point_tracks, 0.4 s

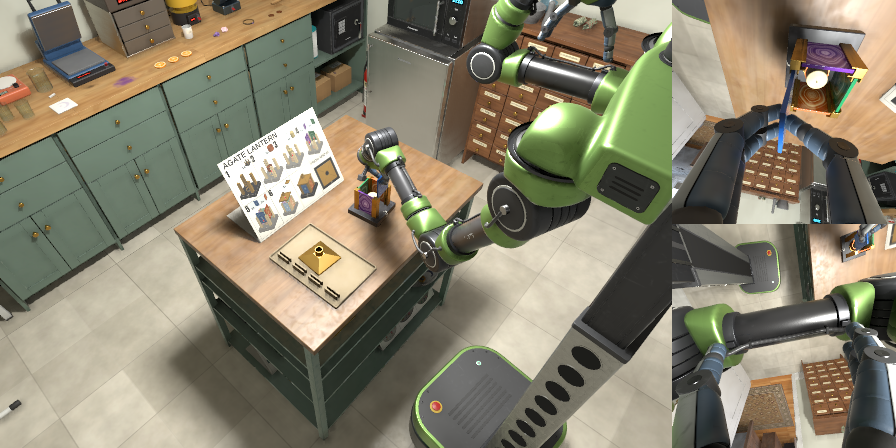R 525 -396 976, 3 67 74, -66 -55 52, 126, tips 0 -75 146, 12 74 147, -12 74 147. L 151 -150 1453, 36 44 82, -77 -36 53, 0, tips 0 8 144, 12 -7 147, -12 -7 146. Base. Camera 2025, -3 -67 -74
0: (597.2, -16.3, 0.888)
1: (607.4, 53.9, 0.938)
2: (544.9, 31.5, 1.015)
3: (0.000, -0.075, 0.146)
4: (0.012, 0.074, 0.147)
5: (-0.012, 0.074, 0.147)
10: (370.6, 155.9, 1.354)
11: (378.9, 175.9, 1.458)
12: (384.0, 177.7, 1.448)
13: (0.000, 0.008, 0.144)
14: (0.012, -0.007, 0.147)
15: (-0.012, -0.007, 0.146)
base: (0.000, 0.000, 0.000)

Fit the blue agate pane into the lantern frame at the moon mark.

0: (597.3, -16.3, 0.887)
1: (607.5, 54.0, 0.938)
2: (544.9, 31.5, 1.014)
10: (372.5, 158.0, 1.370)
11: (379.4, 179.1, 1.473)
12: (384.5, 180.9, 1.462)
13: (0.000, -0.018, 0.129)
14: (0.012, 0.017, 0.134)
15: (-0.012, 0.016, 0.132)
